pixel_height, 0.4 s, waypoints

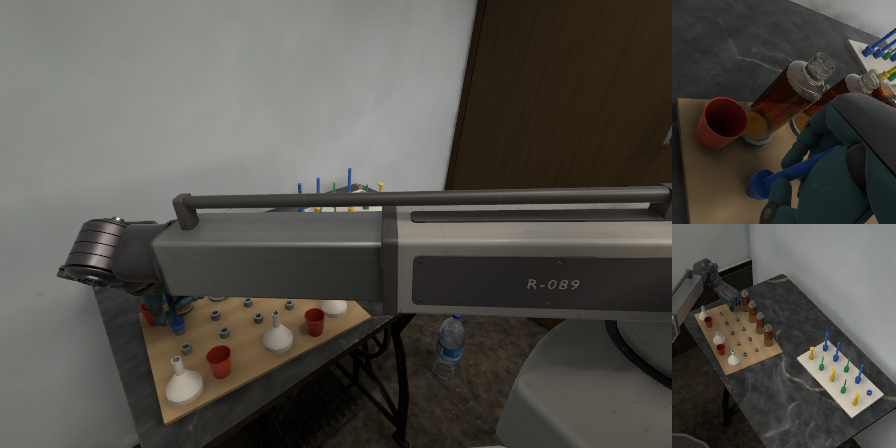R -289 446 461, 0 100 -5, 17 5 99, 0, tips 18 35 104, 19 57 104, 7 36 87, -9 32 79, -18 32 71. Base. Camera 499, 1 48 88, 100 -1 0

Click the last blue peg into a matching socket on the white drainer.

R175314053500500500501t500505498i501495497m500497494r500498494l502498494 B500500500
